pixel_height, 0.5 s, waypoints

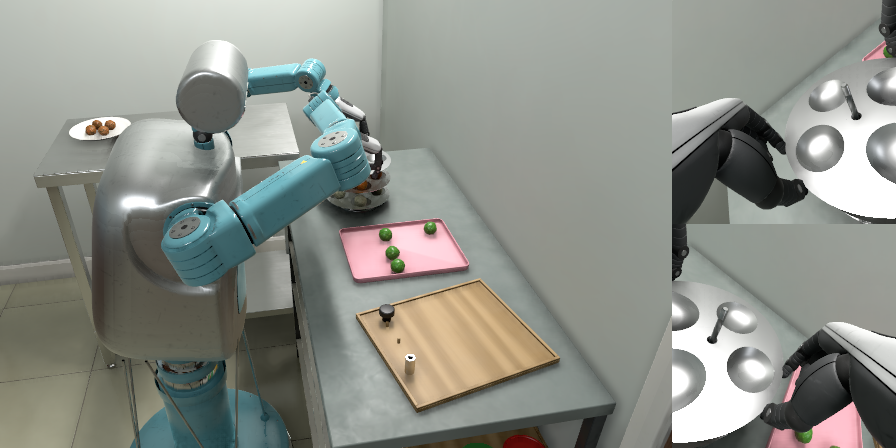R 59 664 1272, -1 99 11, 99 -1 16, 22, tips 13 22 124, 15 73 125, 6 43 72. L 34 664 1447, 2 99 -12, -99 0 -13, 22, tips 14 -22 124, 15 -73 125, 7 -44 72. Base. Camera 793, -1 54 84, 100 2 0

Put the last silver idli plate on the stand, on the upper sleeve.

R364175130500500500502t502498500i500501501m500500501 L351144130500500500505t501505500i500496500m500500501
